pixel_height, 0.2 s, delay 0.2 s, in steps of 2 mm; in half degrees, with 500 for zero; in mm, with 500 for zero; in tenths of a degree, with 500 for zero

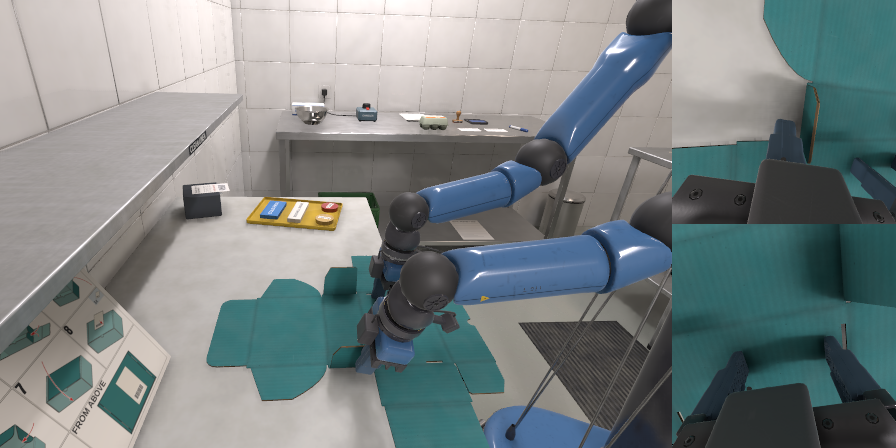R 116 521 690, -14 99 -1, -8 0 100, 85. L 65 491 491, -29 92 25, -1 -27 96, 0. Base. Camera 1387, 1 43 90, 100 -3 0

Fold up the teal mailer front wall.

R380311426499500500500 L361366446500500500500 B500500500
